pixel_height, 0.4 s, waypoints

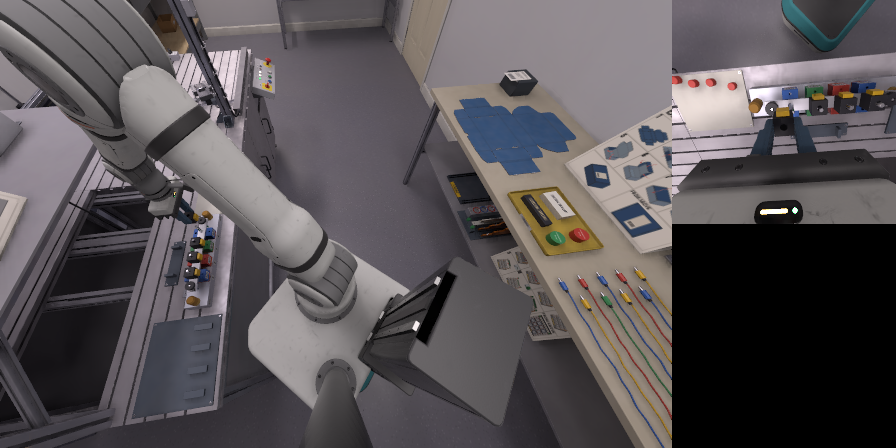R -460 594 360, -1 100 0, 14 0 -99, 27. Base. Camera 734, 0 87 49, 100 0 0

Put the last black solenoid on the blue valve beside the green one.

R188220131499500500473 B500500500
